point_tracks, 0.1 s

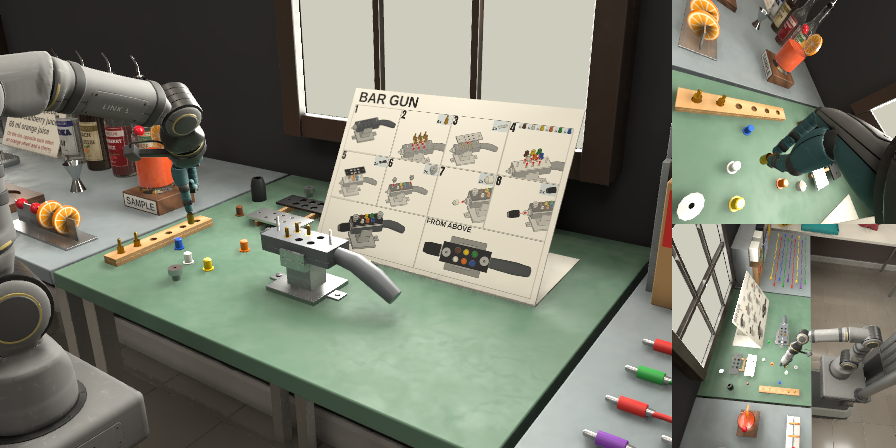R -254 -34 1186, 4 93 37, -11 -36 93, 0, tips 12 29 105, 14 43 105, 5 37 59. Base. Camera 1284, -5 -93 -37
0: (179.5, 136.0, 1.141)
1: (187.7, 205.6, 1.176)
2: (188.8, 201.7, 1.195)
3: (0.012, 0.029, 0.105)
4: (0.014, 0.043, 0.105)
5: (0.005, 0.037, 0.059)
base: (0.000, 0.000, 0.000)

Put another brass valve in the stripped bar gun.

0: (204.7, 130.1, 1.097)
1: (212.7, 202.7, 1.131)
2: (213.4, 198.7, 1.149)
3: (0.013, 0.034, 0.104)
4: (0.014, 0.042, 0.105)
5: (0.005, 0.037, 0.060)
